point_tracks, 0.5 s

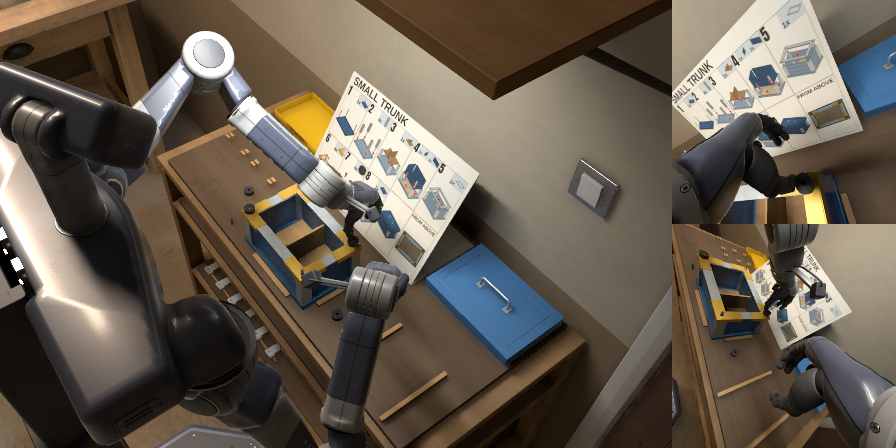R 67 149 1196, 0 65 76, 25 -74 63, 34, tips 15 22 124, 23 71 126, 7 72 125, -10 40 66, -21 39 59. L 55 2 1426, 0 65 76, -62 59 -51, 52, tips 10 -13 124, 24 -80 125, 6 -80 125, -10 -40 66, -21 -39 60. Base. Camera 1222, 0 -65 -76
0: (374.8, 265.3, 1.104)
1: (368.6, 317.4, 1.179)
2: (375.0, 293.2, 1.212)
3: (0.015, 0.022, 0.124)
4: (0.023, 0.071, 0.126)
5: (0.007, 0.072, 0.125)
6: (-0.010, 0.040, 0.066)
7: (-0.021, 0.039, 0.059)
10: (362.7, 185.0, 1.336)
11: (350.4, 233.8, 1.408)
12: (370.7, 214.0, 1.445)
13: (0.010, -0.013, 0.124)
14: (0.024, -0.080, 0.125)
15: (0.006, -0.080, 0.125)
16: (-0.010, -0.040, 0.066)
17: (-0.021, -0.039, 0.060)
base: (0.000, 0.000, 0.000)

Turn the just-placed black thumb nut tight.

0: (374.9, 265.6, 1.104)
1: (368.7, 317.8, 1.178)
2: (375.2, 293.4, 1.212)
3: (0.015, 0.022, 0.125)
6: (-0.010, 0.040, 0.065)
7: (-0.022, 0.039, 0.059)
10: (369.9, 191.7, 1.322)
11: (358.2, 240.5, 1.395)
12: (376.8, 220.6, 1.432)
13: (0.017, -0.015, 0.125)
